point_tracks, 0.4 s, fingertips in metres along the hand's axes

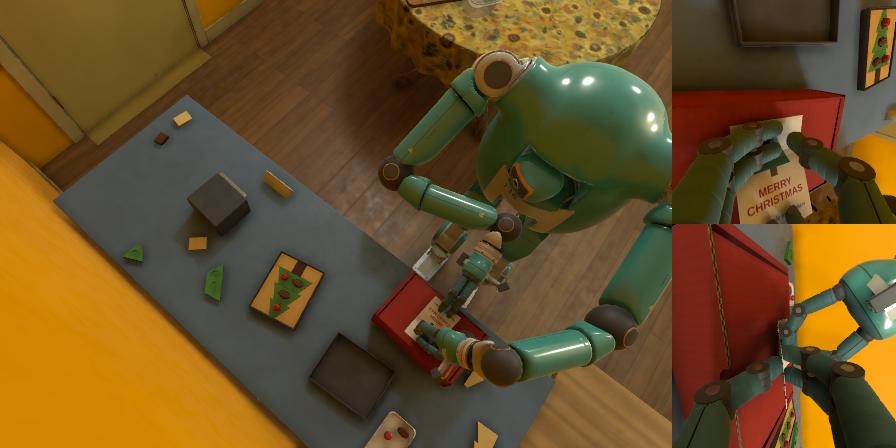R 260 200 996, -58 81 1, -21 -13 -97, 0, tips 0 -8 144, 12 5 146, -12 6 146. L 199 257 983, -43 0 90, -60 -75 -28, 3, tips 0 11 145, 12 -9 146, -12 -10 146. Base. Camera 1093, 3 -39 -92
0: (476.0, 266.5, 0.994)
1: (445.9, 307.9, 1.006)
2: (446.2, 308.4, 0.986)
3 thumb: (0.000, -0.008, 0.144)
4 index: (0.012, 0.005, 0.146)
5 middle: (-0.012, 0.006, 0.146)
10: (456.8, 347.7, 0.874)
11: (418.3, 330.5, 0.979)
12: (423.8, 337.4, 0.986)
13 thumb: (0.000, 0.011, 0.145)
14 index: (0.012, -0.009, 0.146)
15 middle: (-0.012, -0.010, 0.146)
base: (0.000, 0.000, 0.000)

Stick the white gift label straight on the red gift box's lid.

0: (476.1, 266.5, 0.994)
1: (446.0, 307.9, 1.006)
2: (446.3, 308.4, 0.986)
3 thumb: (0.000, -0.004, 0.142)
4 index: (0.012, 0.000, 0.143)
5 middle: (-0.012, 0.002, 0.144)
10: (455.7, 348.1, 0.881)
11: (417.5, 330.8, 0.986)
12: (423.3, 338.0, 0.993)
13 thumb: (0.000, 0.012, 0.146)
14 index: (0.012, -0.011, 0.147)
15 middle: (-0.012, -0.011, 0.147)
